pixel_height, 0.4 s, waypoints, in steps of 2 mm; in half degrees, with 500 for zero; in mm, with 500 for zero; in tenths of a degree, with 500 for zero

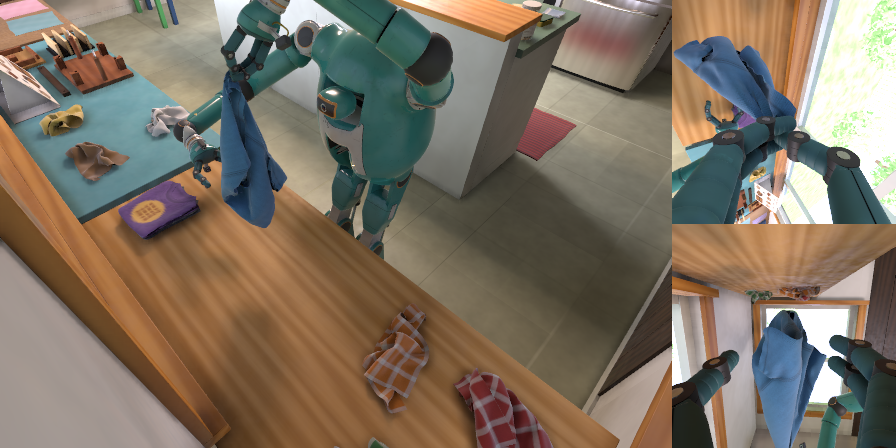R -343 799 911, 64 16 -76, 76 6 65, 89, tips 0 -54 146, 12 52 147, -12 52 147. L -208 399 770, -56 80 -19, -56 -54 -63, 0, tips 0 -2 140, 12 3 141, -12 -5 145. Base. Camera 1761, 0 74 67, 100 0 0

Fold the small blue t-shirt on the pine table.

R224180482500500500501t500500500i500500500m500500500 L233072681t500484489i500511494m500519489
